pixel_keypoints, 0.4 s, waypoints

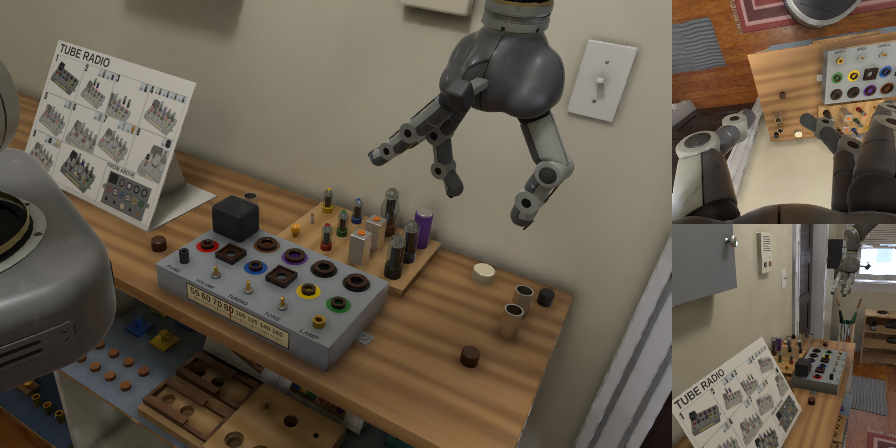R 160 -38 615, -2 82 58, -74 -40 54, 61, tips 0 -52 176, 30 121 161, 0 32 178, -30 121 161. Base. Camera 610, 7 -85 -52

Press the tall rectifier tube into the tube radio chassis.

R635295624642444630599419603t500518499i500504496m500496500r500504496
